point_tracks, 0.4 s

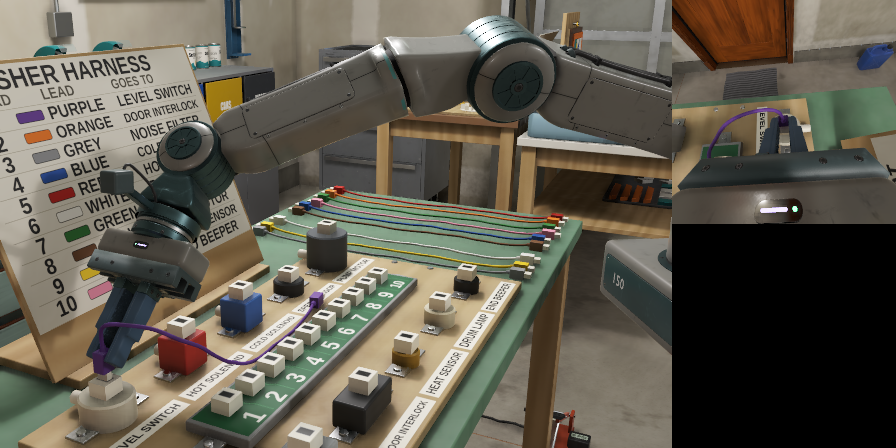R -224 125 709, -32 87 -37, -89 -14 42, 13. Base. Camera 417, 0 -95 -30
0: (157.8, 242.8, 0.754)
1: (120.8, 353.9, 0.702)
2: (95.5, 346.6, 0.716)
base: (0.000, 0.000, 0.000)

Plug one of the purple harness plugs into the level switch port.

0: (156.6, 251.5, 0.754)
1: (115.1, 362.1, 0.706)
2: (99.6, 357.5, 0.715)
